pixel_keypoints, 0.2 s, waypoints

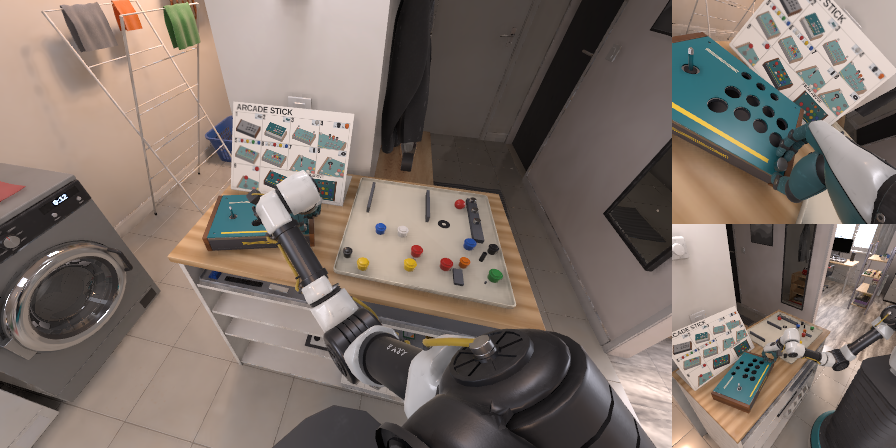R -94 6 771, -1 73 68, -2 -68 73, 24, tips 15 28 124, 24 66 125, 6 67 125, -9 39 58, -21 39 53. Base. Head -38 42. Camera 611, 2 -73 -69

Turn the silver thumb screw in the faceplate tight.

R463450501470510500462493501t500498500i500499500m500499500r499501505l501499503 B500500500 E500500
